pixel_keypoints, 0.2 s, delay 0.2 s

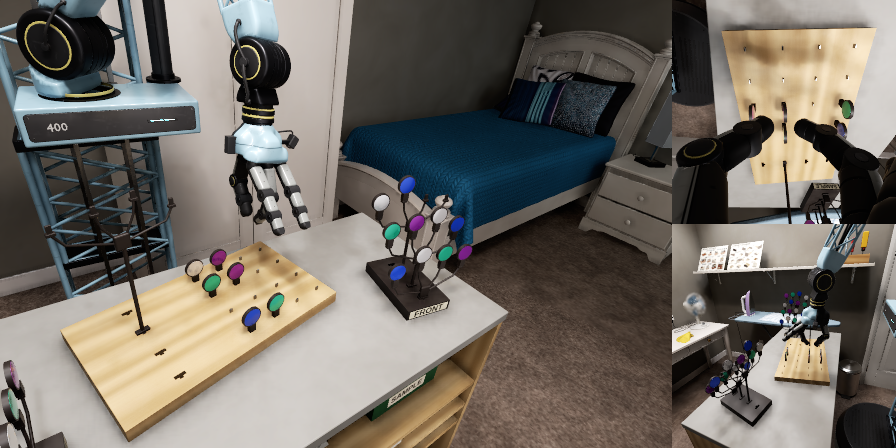R -169 -28 788, -13 92 37, 70 35 -63, 21, tips 0 -23 176, 30 125 157, 0 21 178, -30 125 157. Base. Camera 573, 9 -86 -51

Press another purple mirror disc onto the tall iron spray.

R385432534377508532390520532t500500500i500499501m500500499r500500500 B500500500
